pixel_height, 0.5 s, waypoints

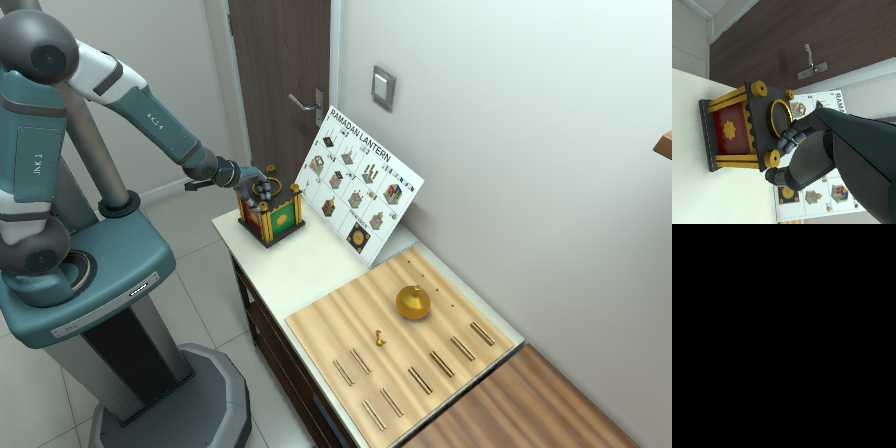R -179 769 789, 39 91 -13, 31 0 95, 33, tips 15 23 125, 23 71 125, 7 71 125. Base. Camera 943, 2 73 68, 100 -3 0

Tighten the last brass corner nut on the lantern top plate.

R261204163500500500501t500500499i501501501 B500500500
